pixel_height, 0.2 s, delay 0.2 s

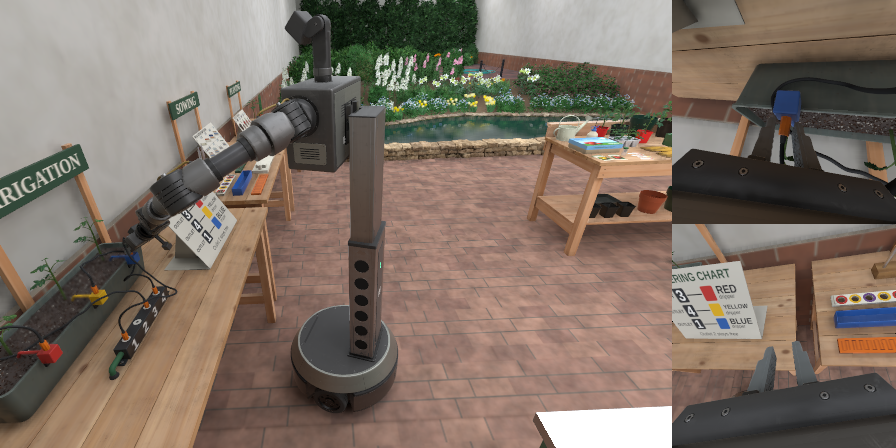R -386 508 1729, -71 69 -16, -22 0 98, 24. L -769 667 1059, -70 67 23, -32 -1 -95, 24. Base. Camera 831, -1 48 88, 100 3 0

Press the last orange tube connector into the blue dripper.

R263149323 L144234216500500500500 B500500500
